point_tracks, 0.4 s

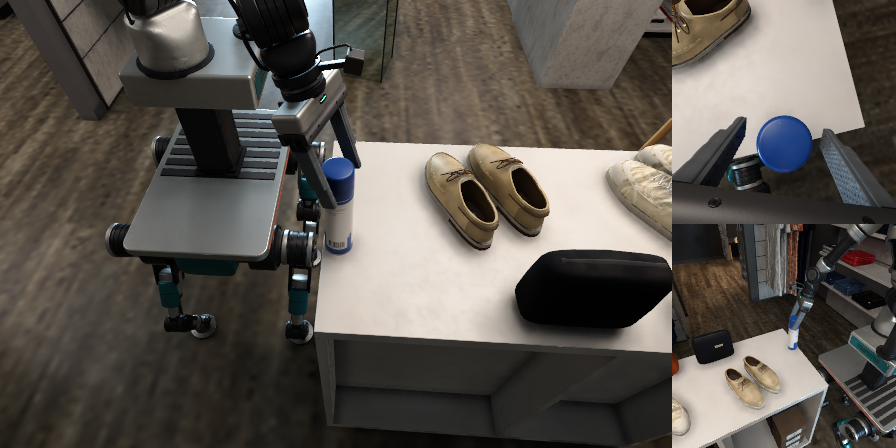R 8 -72 673, 31 68 66, -42 72 -55, 88. Camera 679, -1 -61 -79
0: (315.3, 117.8, 0.593)
1: (352.9, 158.9, 0.702)
2: (325.6, 202.3, 0.643)

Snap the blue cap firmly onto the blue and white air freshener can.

0: (313.6, 100.6, 0.570)
1: (352.7, 145.9, 0.679)
2: (324.3, 189.7, 0.621)
